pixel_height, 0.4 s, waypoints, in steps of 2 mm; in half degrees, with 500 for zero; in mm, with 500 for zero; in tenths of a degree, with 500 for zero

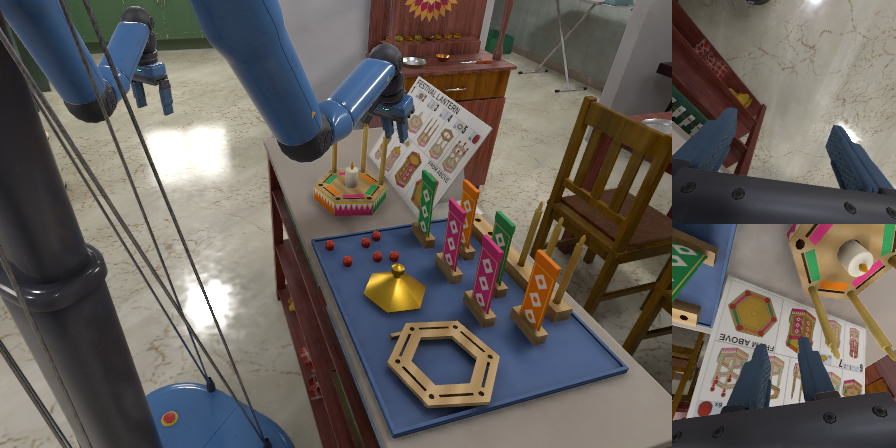R 170 487 1102, 25 91 34, -80 0 60, 31. L -501 490 1259, 0 100 0, -87 0 49, 94. Base. Camera 1535, 2 57 82, 100 -3 0

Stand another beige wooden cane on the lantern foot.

R426144527498505501503 L154105522 B500500500
